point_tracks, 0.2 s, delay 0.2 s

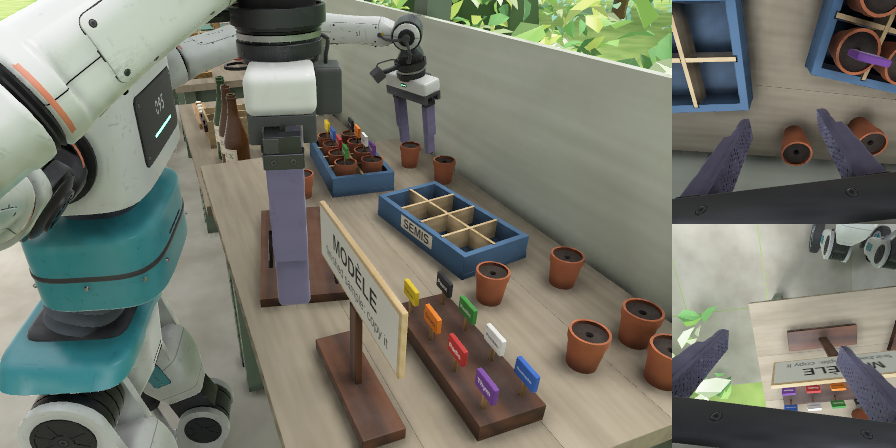R -39 17 463, 2 87 49, -8 -48 87, 128. L 194 -197 1221, 17 79 59, -57 -41 71, 77. Base. Camera 563, -2 -87 -49
0: (283.6, 113.0, 0.405)
1: (292.9, 291.1, 0.398)
2: (292.4, 205.3, 0.527)
10: (412.0, 93.8, 1.150)
11: (402.6, 135.2, 1.255)
12: (430.2, 146.9, 1.186)
base: (0.000, 0.000, 0.000)

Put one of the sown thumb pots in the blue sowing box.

0: (283.4, 113.2, 0.404)
1: (292.7, 291.3, 0.398)
2: (292.2, 205.5, 0.527)
10: (406.1, 85.8, 1.228)
11: (399.7, 123.4, 1.337)
12: (427.1, 133.2, 1.271)
